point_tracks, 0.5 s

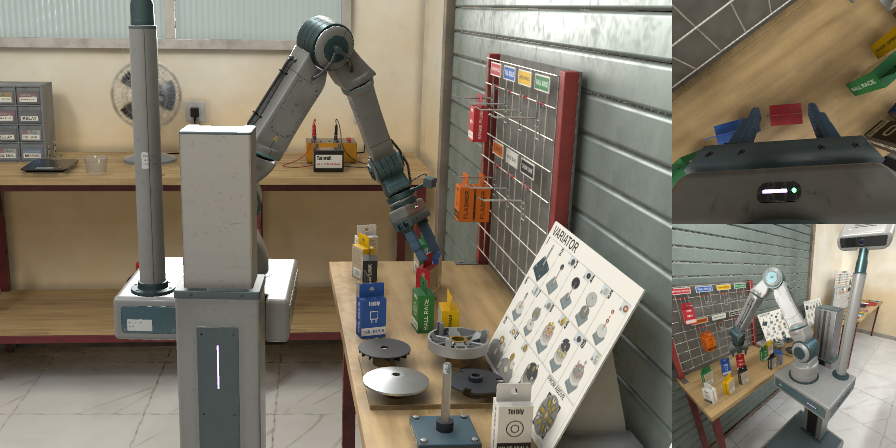R 214 65 2038, 44 90 -1, -46 21 -86, 68. Base. Camera 674, 1 -97 -24
0: (404.3, 204.6, 2.040)
1: (433.8, 246.5, 2.076)
2: (419.7, 255.6, 2.000)
base: (0.000, 0.000, 0.000)

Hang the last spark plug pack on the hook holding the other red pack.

0: (403.5, 223.6, 2.051)
1: (432.5, 265.3, 2.084)
2: (419.7, 274.3, 2.013)
